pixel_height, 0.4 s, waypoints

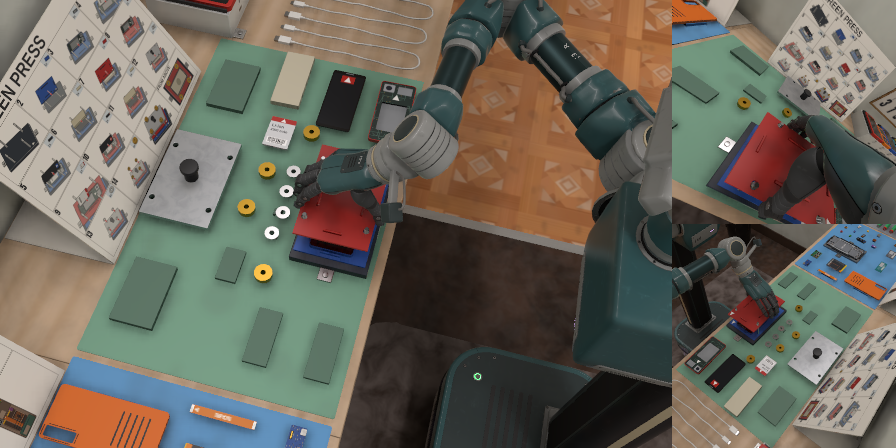R 27 979 578, -1 100 -1, -97 -1 26, 96, tips 15 -17 120, 21 113 120, 4 113 122, -13 113 118, -29 104 103. Base. Camera 1051, 2 87 49, 100 -2 0

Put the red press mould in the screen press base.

R339212066t499518503i500488504m501493502r500497501l500500500 B500500500
